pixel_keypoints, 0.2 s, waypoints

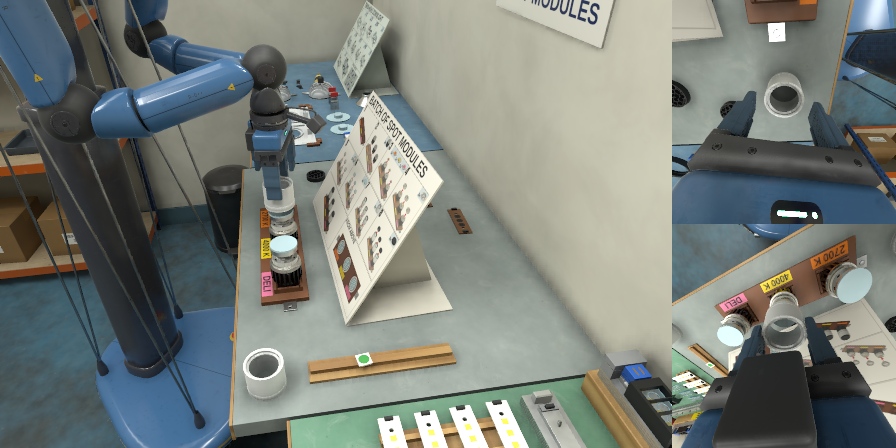R -112 -76 928, 3 83 56, 9 -56 83, 58. L -151 -147 1188, 4 83 56, -100 -2 10, 74. Base. Camera 605, -4 -83 -56

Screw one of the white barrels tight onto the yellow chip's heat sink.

R436360506438461509445433502 L433341500 B500500500
